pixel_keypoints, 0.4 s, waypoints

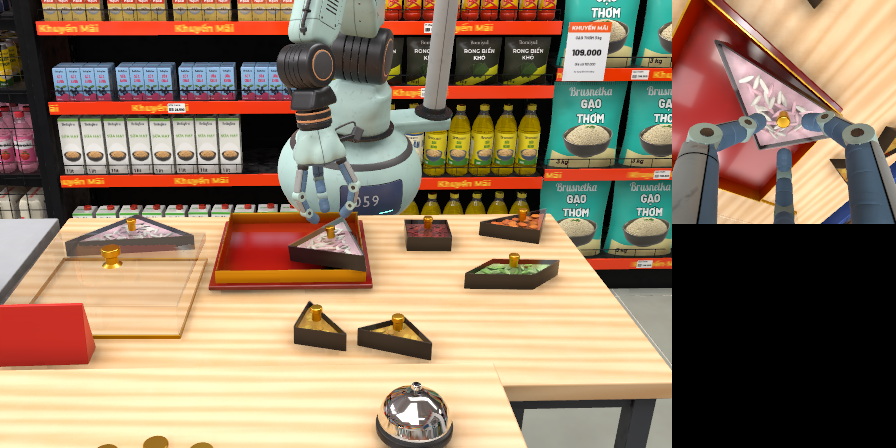R -15 -24 1278, 14 94 32, 18 29 -94, 44, tips 0 -30 146, 26 15 146, -26 15 147. Base. Camera 1414, 0 -92 -40

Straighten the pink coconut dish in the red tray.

R482391505490484500495496508t500506500i496498500m505497500
